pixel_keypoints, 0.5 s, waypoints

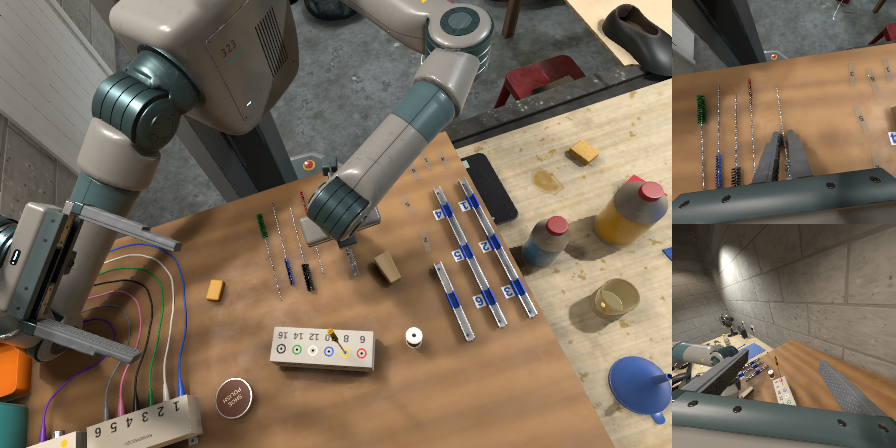R -225 90 527, 94 34 1, -34 94 -6, 128. L 12 14 877, 4 13 99, 95 -32 1, 15. Camera 800, -15 -45 -88

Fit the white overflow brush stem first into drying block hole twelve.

R220560500335524500291698499 L503497503510507502501512502
